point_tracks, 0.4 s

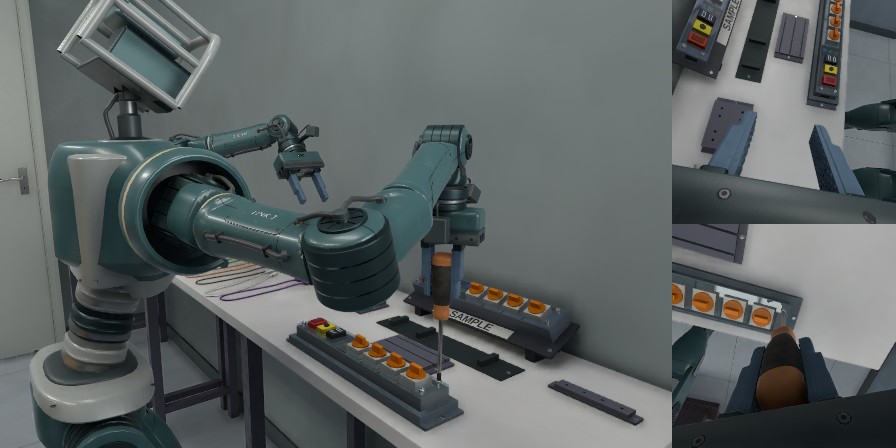R 158 95 781, 2 98 19, 89 7 -44, 29. L -54 -64 1241, 38 83 -40, -83 11 -55, 50. Base. Camera 1288, -1 -98 -18
0: (442.8, 207.5, 0.758)
1: (425.2, 285.0, 0.792)
2: (457.4, 289.1, 0.770)
10: (294.3, 156.3, 1.289)
11: (299.3, 197.3, 1.221)
12: (324.6, 194.8, 1.260)
base: (0.000, 0.000, 0.000)

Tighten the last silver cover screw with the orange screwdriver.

0: (443.4, 208.8, 0.759)
1: (439.3, 286.7, 0.790)
2: (444.2, 290.7, 0.770)
10: (294.6, 156.4, 1.289)
11: (299.6, 197.4, 1.221)
12: (324.9, 194.9, 1.260)
